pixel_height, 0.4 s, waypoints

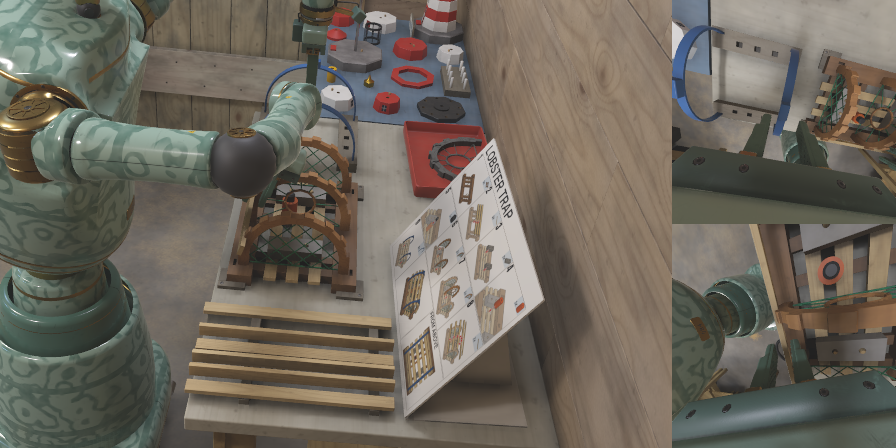R -69 846 1186, -30 95 2, 95 30 -3, 20. L 20 740 1483, 0 100 0, -3 0 -100, 36. Base. Camera 956, 6 60 80, 100 -9 0

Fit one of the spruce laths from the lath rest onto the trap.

R262169184498513498500 L311074216 B500500500
